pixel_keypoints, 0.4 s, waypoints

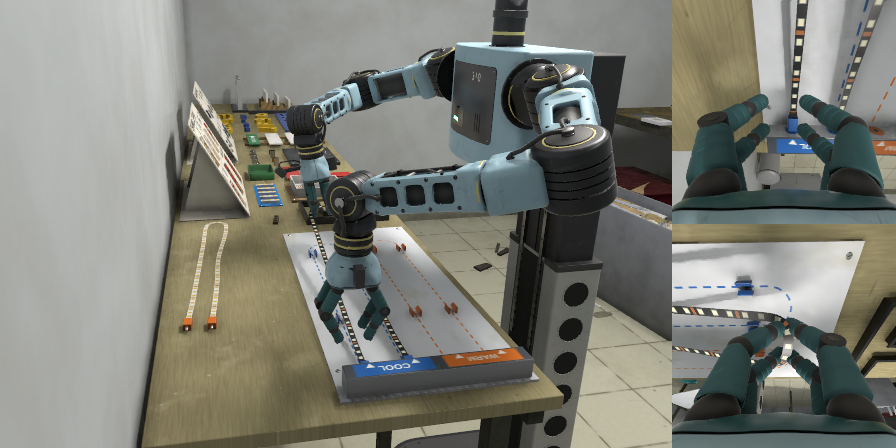R -35 -35 1435, 16 92 36, -20 -33 92, 0, tips 19 -2 131, 19 7 133, -19 4 132, -19 -5 132. L 24 166 958, -2 94 33, 98 -5 20, 31, tips 19 23 131, 19 -24 131, -19 -24 131, -19 24 131. Base. Camera 542, 1 -94 -33

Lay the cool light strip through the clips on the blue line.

R483436520485510515483504519t500530476i500454459m500458461r500543460 L498527507513628507480633506t500500500i500500500m500500500r500500500 B500500500
